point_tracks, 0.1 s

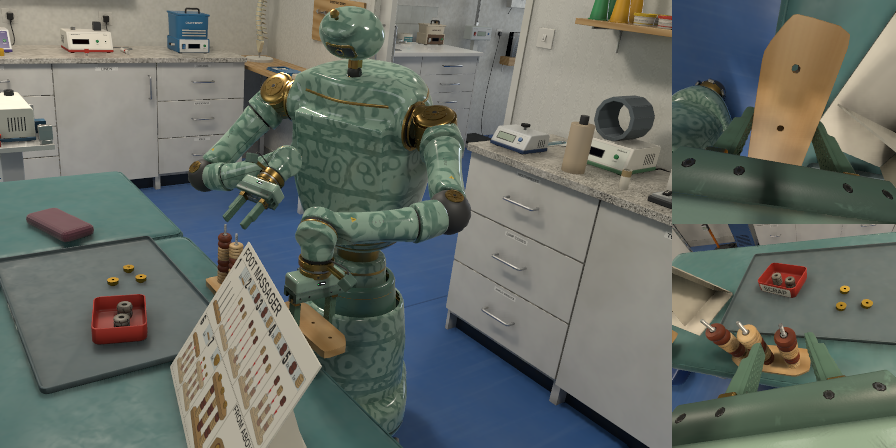R -243 -11 1567, -56 73 -40, -78 -30 54, 50. L -50 205 1291, -8 93 37, -83 14 -54, 68. Base. Camera 1463, 8 -92 -37
0: (265.2, 184.2, 1.615)
1: (245.8, 223.1, 1.548)
2: (225.7, 214.4, 1.586)
10: (314.6, 271.3, 1.246)
11: (291.5, 329.8, 1.267)
12: (328.5, 319.9, 1.314)
base: (0.000, 0.000, 0.000)

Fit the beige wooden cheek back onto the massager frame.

0: (265.3, 184.3, 1.614)
1: (245.7, 223.1, 1.547)
2: (225.7, 214.5, 1.586)
10: (314.4, 271.3, 1.246)
11: (292.4, 329.6, 1.268)
12: (327.5, 320.1, 1.313)
